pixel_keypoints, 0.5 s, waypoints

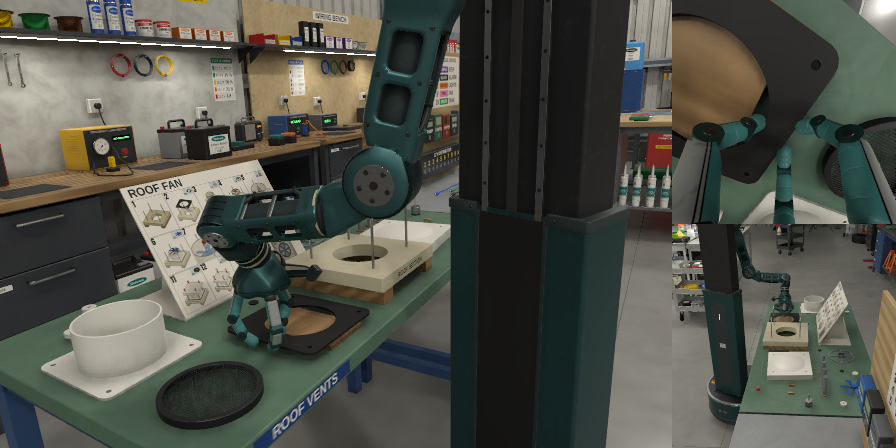R -120 202 878, 6 96 26, -55 25 -80, 38, tips 0 -33 152, 21 12 150, -21 12 150. Base. Camera 1233, -6 -96 -26

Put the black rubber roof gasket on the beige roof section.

R434498486443589486429601501t500518494i485492492m515492493
